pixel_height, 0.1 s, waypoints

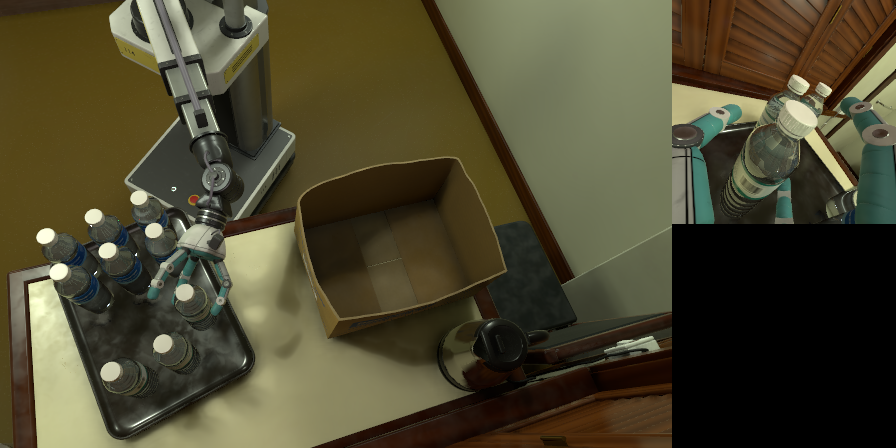R -206 919 233, -22 18 -96, -97 3 23, 127, tips 0 -61 146, 66 38 147, -67 39 147. Camera 1090, 9 91 40, 100 -9 0

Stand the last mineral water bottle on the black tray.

R181295205502499500499i500500500m501500500
